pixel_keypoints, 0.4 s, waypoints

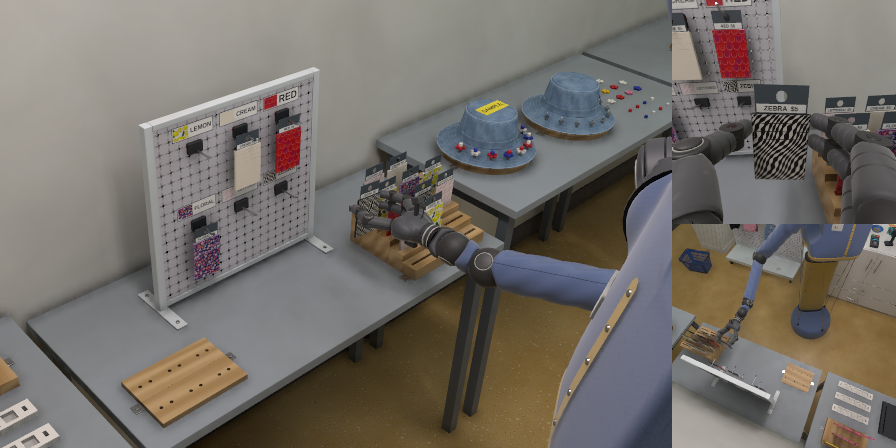R 90 -47 2059, -68 -39 61, 72 -26 64, 73, tips 0 -52 177, 15 42 178, -15 43 178. Base. Camera 2076, 5 -83 -56

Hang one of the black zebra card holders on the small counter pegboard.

R506524511461499512484485506t500504500i500497500m500496499 B500500500
